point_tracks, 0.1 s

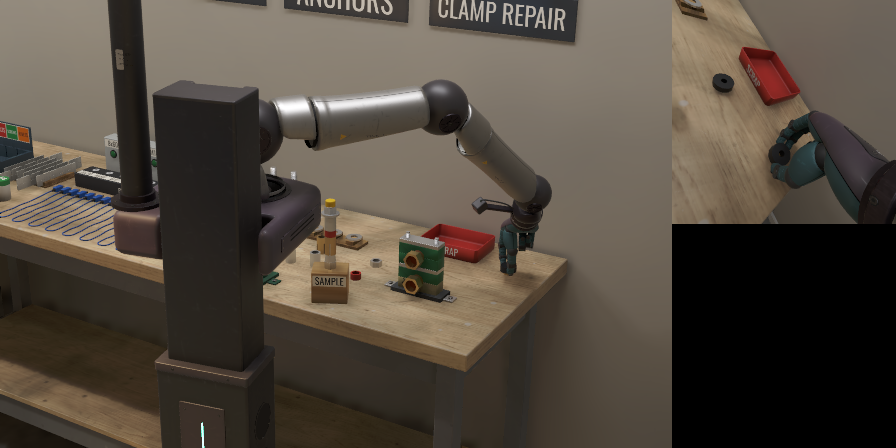R 377 89 2299, -1 93 36, 0 -36 93, 28, tips 15 24 124, 23 67 126, 6 67 125, -10 43 56, -22 41 51. Base. Camera 969, 0 -93 -37
0: (511.9, 212.4, 2.255)
1: (509.6, 268.3, 2.277)
2: (506.2, 259.5, 2.321)
3: (0.015, 0.024, 0.124)
4: (0.023, 0.067, 0.126)
5: (0.006, 0.067, 0.125)
6: (-0.010, 0.043, 0.056)
7: (-0.022, 0.041, 0.051)
base: (0.000, 0.000, 0.000)

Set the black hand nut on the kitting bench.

0: (512.4, 221.2, 2.264)
1: (509.7, 275.4, 2.293)
2: (507.7, 269.2, 2.324)
3: (0.016, 0.033, 0.122)
4: (0.022, 0.060, 0.124)
5: (0.006, 0.062, 0.124)
7: (-0.022, 0.042, 0.051)
